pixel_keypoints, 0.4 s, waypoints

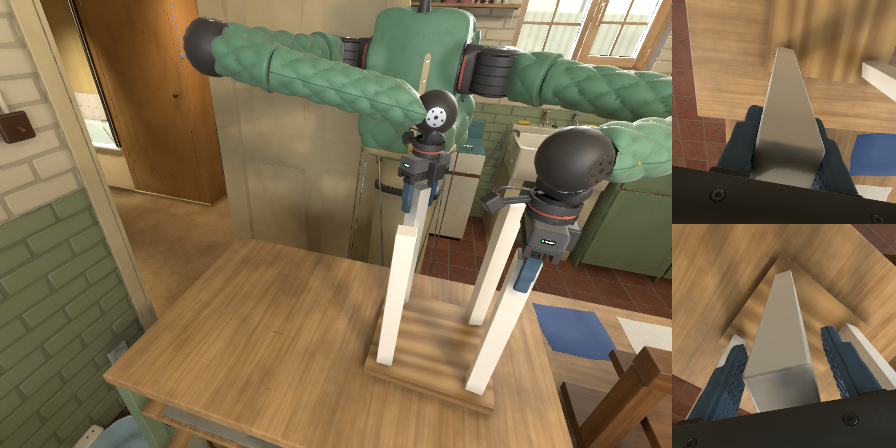R 191 -48 768, -4 85 53, 85 -25 47, 60. L 314 89 553, -3 85 53, 41 -47 78, 36. Camera 700, 3 -85 -53

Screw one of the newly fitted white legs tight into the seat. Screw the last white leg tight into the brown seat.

R589395500577470518583467481 L709486499688568486679586514
